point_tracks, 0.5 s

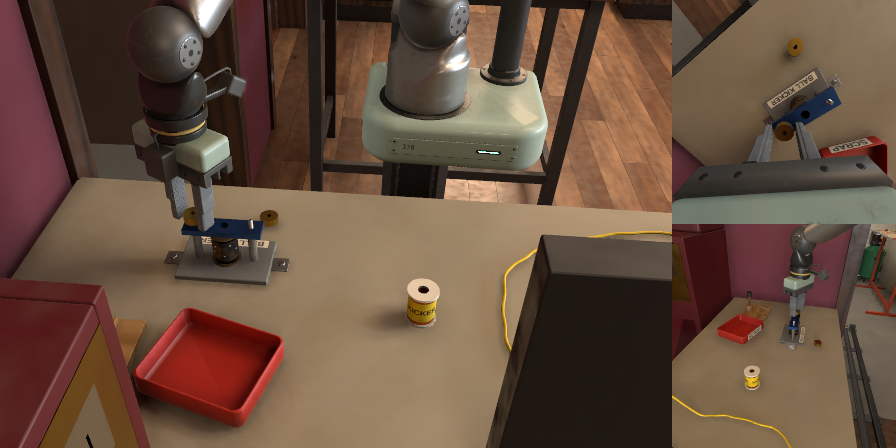R -179 -13 842, -1 78 63, 83 36 -43, 32. Camera 601, 1 -78 -63
0: (177.9, 129.4, 0.766)
1: (176.2, 205.2, 0.853)
2: (207.1, 219.8, 0.830)

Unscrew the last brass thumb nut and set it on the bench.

0: (178.5, 128.8, 0.767)
1: (199.2, 199.6, 0.862)
2: (184.0, 224.8, 0.822)
